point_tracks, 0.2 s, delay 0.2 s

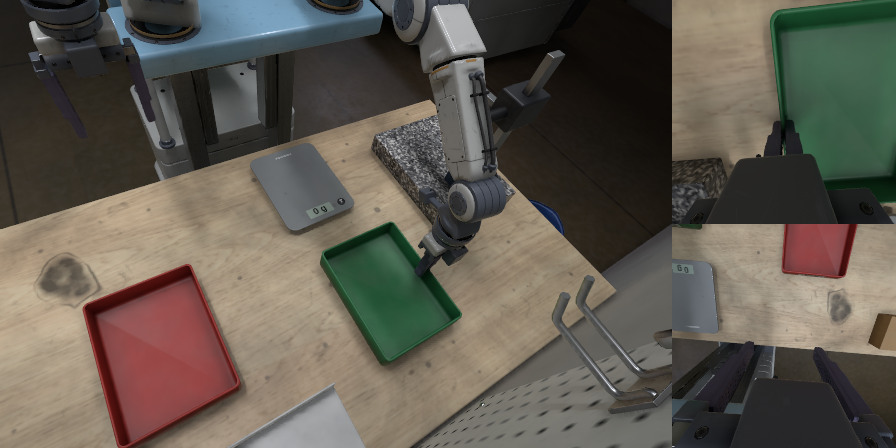R -316 -149 530, -14 54 83, -85 36 -38, 80. L 179 93 763, -14 54 83, -85 36 -38, 3. Camera 684, 14 -54 -83
0: (78.0, 38.7, 0.431)
1: (150.7, 110.4, 0.549)
2: (75.2, 127.9, 0.511)
10: (444.0, 238.7, 0.664)
11: (417.3, 270.7, 0.759)
12: (426.0, 266.1, 0.768)

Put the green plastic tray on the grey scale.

0: (77.9, 38.4, 0.431)
1: (150.6, 110.2, 0.549)
2: (75.1, 127.7, 0.511)
10: (444.2, 223.4, 0.637)
11: (417.0, 257.8, 0.733)
12: (425.2, 254.6, 0.740)
